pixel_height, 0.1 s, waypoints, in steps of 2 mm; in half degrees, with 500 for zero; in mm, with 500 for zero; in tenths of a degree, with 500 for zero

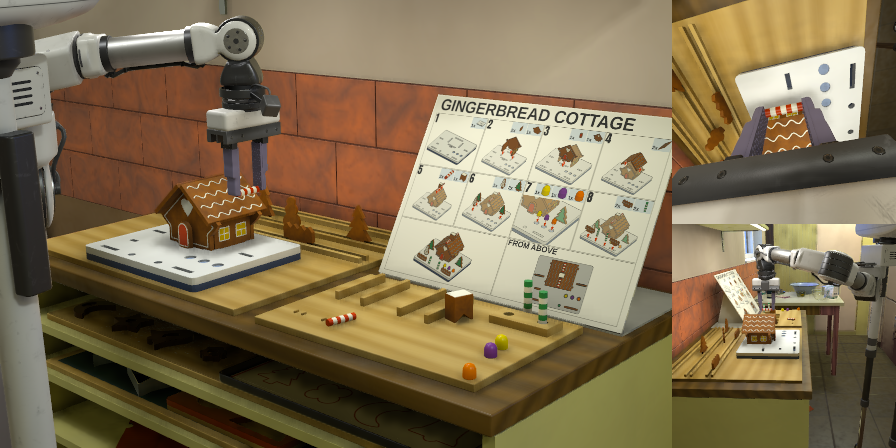R -147 365 1620, 0 100 0, -69 0 -73, 42. Base. Camera 1360, -1 26 97, 100 2 0

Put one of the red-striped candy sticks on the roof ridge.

R228155511501498500491 B500500500
